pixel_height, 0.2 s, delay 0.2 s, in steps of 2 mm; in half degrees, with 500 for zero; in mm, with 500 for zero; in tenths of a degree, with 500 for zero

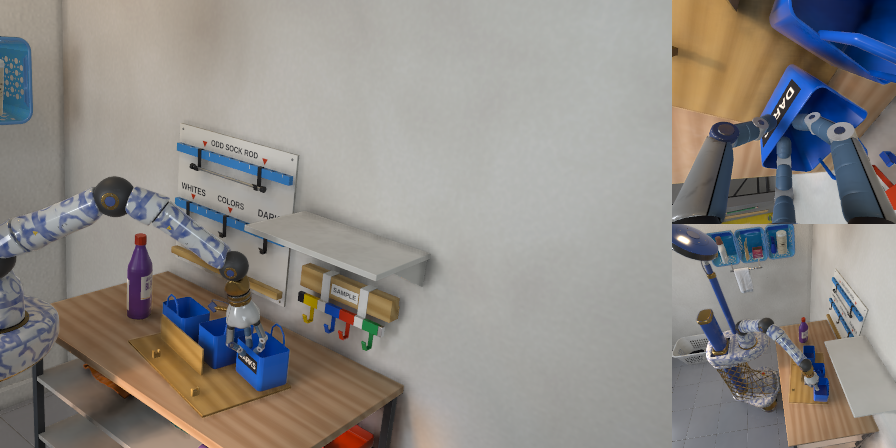R -139 852 1560, 20 97 16, 77 -25 58, 23, tips 0 -18 147, 17 10 147, -18 10 146. Base. Camera 1759, 3 30 95, 99 -11 0

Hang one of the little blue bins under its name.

R248349451500500500485t500508500i492495500m506497500 B500500500
